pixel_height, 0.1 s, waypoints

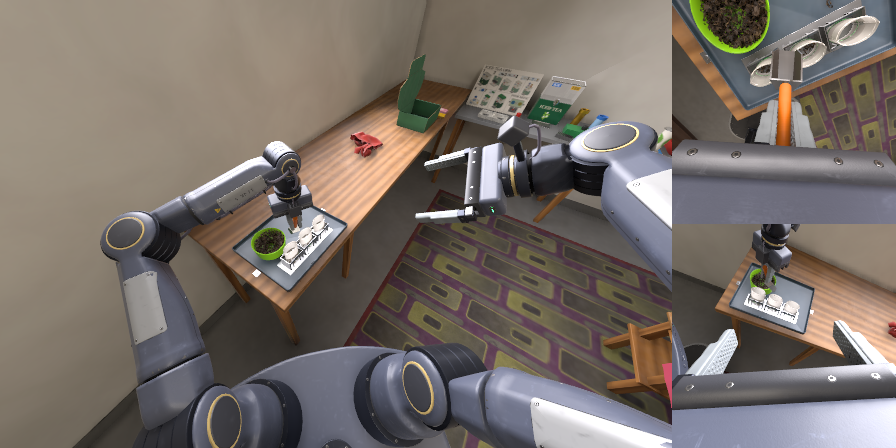R 185 285 336, -69 59 42, 27 -33 91, 110. L -115 519 445, 2 100 -1, 91 -1 42, 13. Base. Camera 719, 1 76 65, 100 -2 0

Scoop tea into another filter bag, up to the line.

R427189434 L281227200502527501487 B500500500
